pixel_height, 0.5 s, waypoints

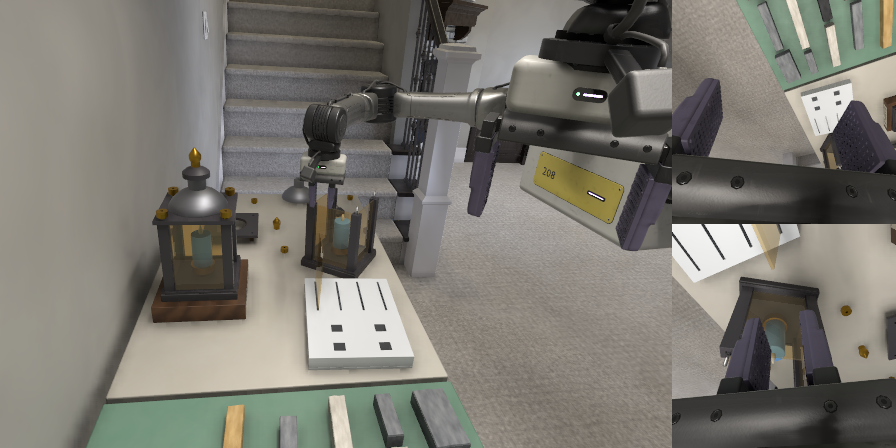R -7 376 907, 0 100 1, -100 0 10, 28. L 170 121 301, 0 100 0, -91 0 42, 94. Base. Camera 603, 3 43 90, 100 -7 0

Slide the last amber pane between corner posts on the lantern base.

R319228197499477500500 L551208483
